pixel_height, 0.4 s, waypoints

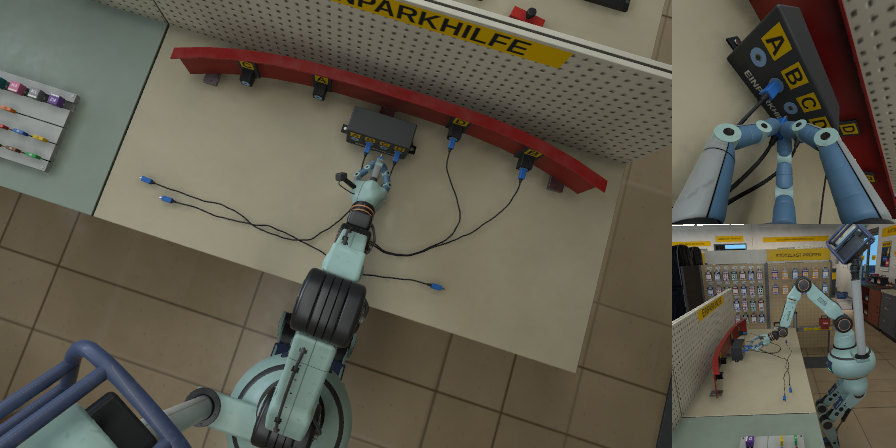R 115 1133 311, 30 43 85, 89 -45 -8, 4, tips 0 -14 145, 3 1 144, -11 7 145. Base. Camera 1193, 0 99 13, 100 0 0

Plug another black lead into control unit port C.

R378163061500500500496t500512495i488493491m516490490 B500500500
